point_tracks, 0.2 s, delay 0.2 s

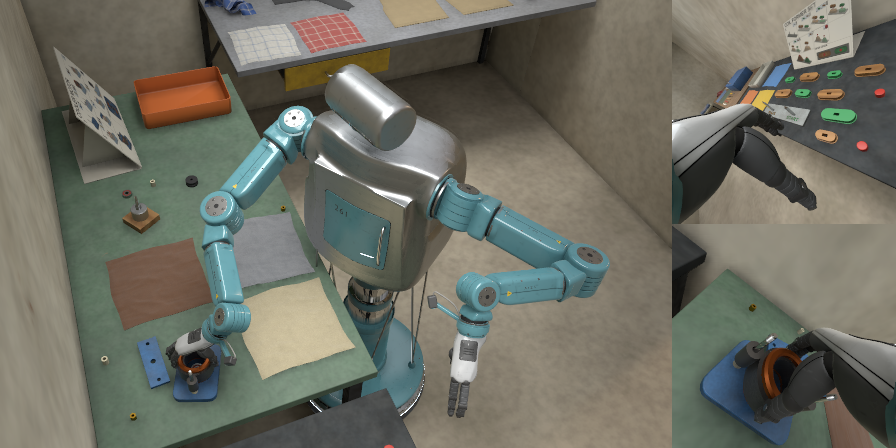R -355 348 1637, -6 63 78, -100 -2 -5, 83, tips 16 -3 125, 22 94 126, 4 95 126. L 249 342 1373, -4 68 73, 12 -72 68, 96, tips 15 12 123, 21 -106 124, 4 -106 125. Base. Camera 1512, 3 -68 -73
0: (188.0, 337.8, 1.544)
1: (214.3, 361.5, 1.640)
2: (173.2, 360.9, 1.635)
3: (0.016, -0.003, 0.125)
4: (0.022, 0.094, 0.126)
5: (0.004, 0.095, 0.126)
10: (463.3, 354.8, 1.285)
11: (453.0, 361.2, 1.412)
12: (453.1, 410.4, 1.333)
13: (0.015, 0.012, 0.123)
14: (0.021, -0.106, 0.124)
15: (0.004, -0.106, 0.125)
base: (0.000, 0.000, 0.000)

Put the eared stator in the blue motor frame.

0: (187.9, 336.5, 1.540)
1: (211.3, 360.2, 1.636)
2: (176.0, 359.8, 1.631)
3: (0.019, 0.051, 0.119)
4: (0.020, 0.058, 0.123)
5: (0.006, 0.075, 0.123)
10: (463.4, 354.6, 1.285)
11: (453.1, 361.1, 1.412)
12: (453.3, 410.3, 1.333)
